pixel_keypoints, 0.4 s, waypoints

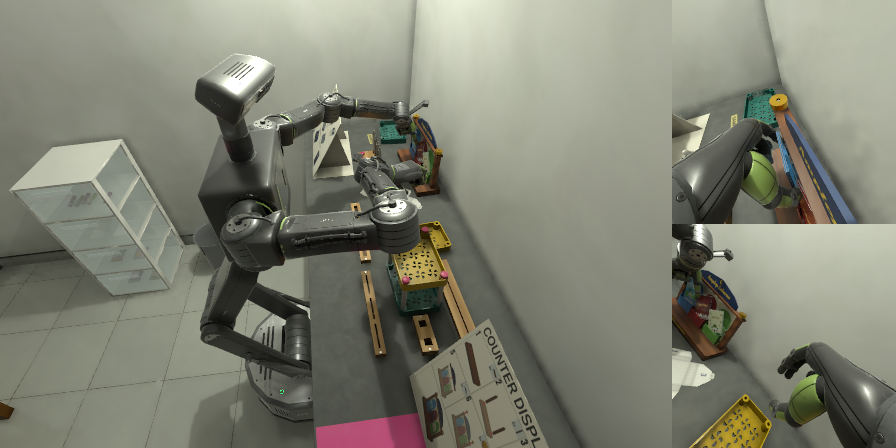R 243 -122 1072, 43 50 75, 76 -65 -1, 39, tips 15 20 124, 23 74 125, 7 74 125, -10 40 66, -21 39 59. L 353 -390 1508, 49 63 61, 11 65 -76, 47, tips 12 -5 124, 15 -90 125, 6 -44 65, -10 -42 57, -22 -41 52. Base. Camera 925, -8 -72 -69

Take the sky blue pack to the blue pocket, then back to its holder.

R564407500566453500582432500t500500500m500500500r500500499l500500499 L566339502578375506575368498t507491500i500509500m500500500r500500500l500500500 B500500500
